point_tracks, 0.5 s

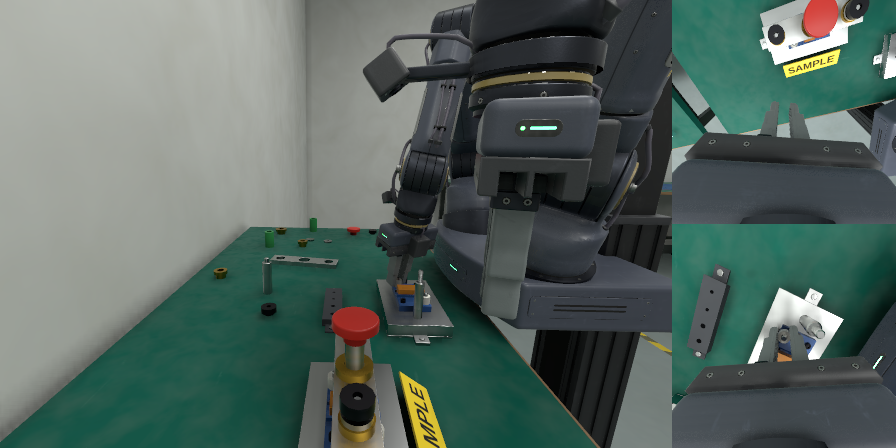R 125 111 660, -13 89 44, 88 -10 47, 16. L 114 47 225, -1 97 23, 37 -21 90, 15. Base. Camera 314, 1 -97 -23
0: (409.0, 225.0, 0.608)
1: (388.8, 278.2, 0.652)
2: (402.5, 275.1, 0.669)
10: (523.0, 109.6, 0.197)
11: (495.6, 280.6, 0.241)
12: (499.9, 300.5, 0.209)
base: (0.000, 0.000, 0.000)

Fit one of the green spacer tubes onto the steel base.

0: (409.2, 220.8, 0.606)
1: (387.0, 275.0, 0.648)
2: (404.5, 271.1, 0.669)
10: (522.7, 109.6, 0.197)
11: (495.5, 280.5, 0.241)
12: (499.7, 300.4, 0.209)
